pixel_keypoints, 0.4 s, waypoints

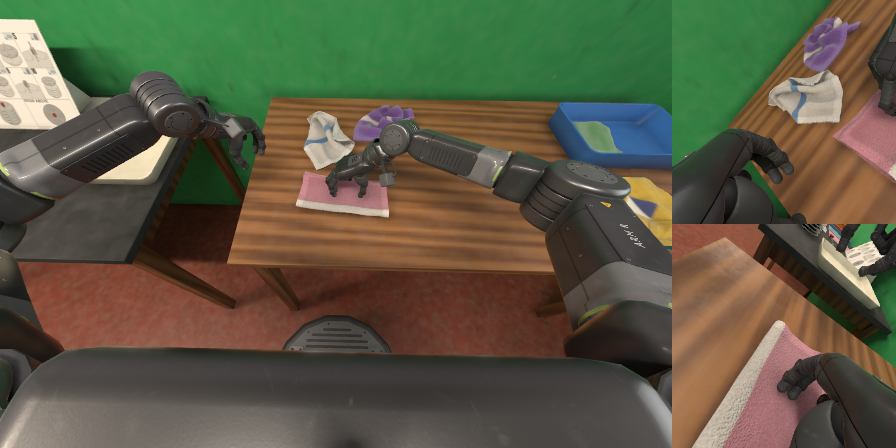R 33 -91 681, 0 50 87, -99 -13 7, 59, tips 15 10 125, 24 84 125, 7 83 125, -10 40 66, -21 39 60. L -207 -165 580, 0 50 87, -39 80 -46, 39, tips 15 -20 124, 24 -74 126, 6 -73 125, -10 -40 66, -22 -39 60. Base. Camera 564, 0 -50 -87

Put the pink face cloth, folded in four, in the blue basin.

R513408505522454504499450504t500506500i500495500m500495500r500500500l500500500 L397333500408412497423385503t500500500i500500500m500500500r500500500l500500499 B500501500
